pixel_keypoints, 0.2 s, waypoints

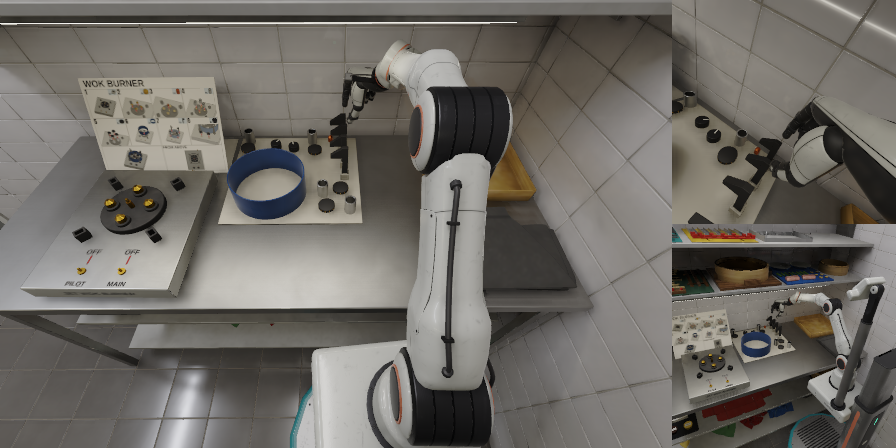R 41 -365 948, -24 47 85, -21 -88 43, 27, tips 22 39 177, 21 113 178, 9 62 105, -14 57 94, -30 56 84. Base. Camera 711, 0 -61 -80

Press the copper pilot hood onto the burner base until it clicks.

R497285496496337506493325500t500501500i500488500m500500500r500500500l500500501 B500500500
